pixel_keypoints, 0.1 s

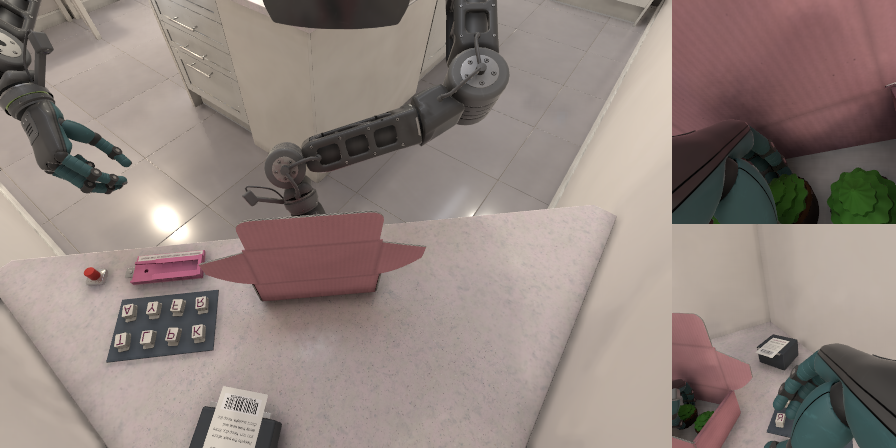R -369 -90 558, 62 38 69, 11 83 -55, 30, tips 15 24 124, 24 69 125, 7 69 125, -10 40 66. L -42 80 695, 1 54 84, -55 -70 46, 45, tips 15 -16 124, 23 -77 126, 7 -76 125, -10 -41 60. Base. Camera 666, 0 -55 -83

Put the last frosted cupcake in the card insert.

R195359500287402502280438497t500500500m500501500r500500500 L476512502474542497486569507t501496500i500501500m500503499r500500500 B500500500
